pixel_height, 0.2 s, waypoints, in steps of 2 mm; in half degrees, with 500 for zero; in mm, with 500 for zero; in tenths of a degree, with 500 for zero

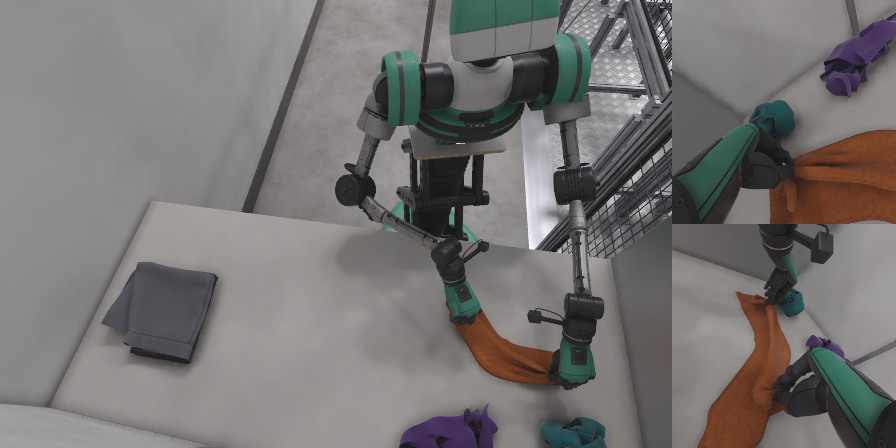R 274 1055 298, 5 100 -8, 40 -9 -91, 0, tips 15 41 124, 23 51 126, 7 52 126, -13 47 122, -27 49 110. L 470 1054 136, 0 100 -8, 6 8 99, 0, tips 15 -39 126, 21 -53 126, 3 -50 125, -13 -47 122, -27 -49 110. Base. Camera 1950, -7 87 49, 100 8 0

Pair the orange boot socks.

R466307437506500503501t505538478i495476488m497488493r500500500l500500500 L553366437507503499500t506456476i497525488m502509494r500499500l500500500 B500500500
